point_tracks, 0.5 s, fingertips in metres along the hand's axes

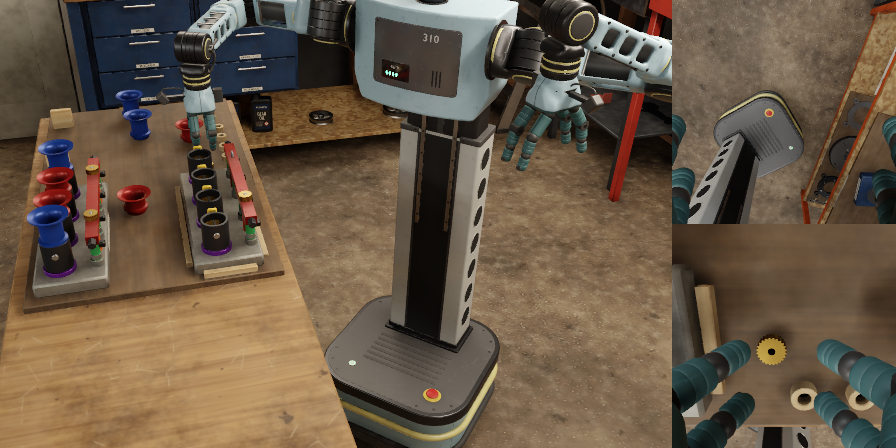R -306 -193 1722, 0 84 54, -26 -52 81, 38, tips 19 -27 131, 19 27 131, -19 27 131, -19 -27 131. L 350 -125 1251, -1 84 54, -87 26 -42, 112, tips 19 66 131, 19 -66 131, -19 -66 131, -19 66 131. Base. Camera 1702, 1 -84 -54
0: (197.1, 90.5, 1.656)
1: (203.7, 144.7, 1.698)
2: (200.7, 133.8, 1.745)
3 thumb: (0.019, -0.027, 0.131)
4 index: (0.019, 0.027, 0.131)
5 middle: (-0.019, 0.027, 0.131)
6 ring: (-0.019, -0.027, 0.131)
10: (556.1, 81.0, 1.186)
11: (513.9, 157.5, 1.223)
12: (572.8, 140.2, 1.278)
13 thumb: (0.019, 0.066, 0.131)
14 index: (0.019, -0.066, 0.131)
15 middle: (-0.019, -0.066, 0.131)
16 ring: (-0.019, 0.066, 0.131)
base: (0.000, 0.000, 0.000)

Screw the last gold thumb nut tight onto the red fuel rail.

0: (196.9, 91.5, 1.662)
1: (212.9, 142.0, 1.719)
2: (190.4, 138.1, 1.735)
10: (556.0, 81.1, 1.186)
11: (513.9, 157.5, 1.223)
12: (572.8, 140.2, 1.279)
